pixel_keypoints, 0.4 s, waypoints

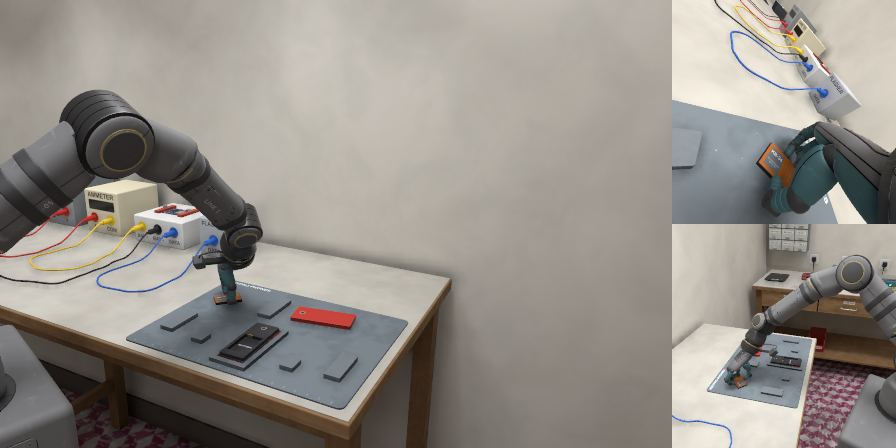R -220 154 1032, -2 96 28, -36 -27 89, 18, tips 14 18 91, 14 60 91, 5 37 56. Base. Camera 447, 2 -96 -28

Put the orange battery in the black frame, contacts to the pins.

R390522498393609505391603492t501505499i501496499m500501497 B500500500
